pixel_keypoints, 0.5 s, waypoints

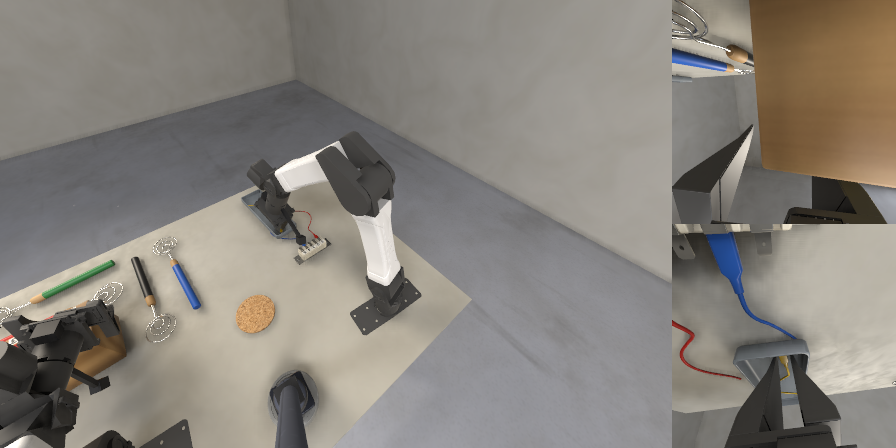R -182 15 808, -34 38 86, -67 55 -50, 17. L -528 194 525, -42 -54 73, -90 14 -42, 75. Camera 642, 0 -65 -76

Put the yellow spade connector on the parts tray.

R449467442450485457436500441 L232716500
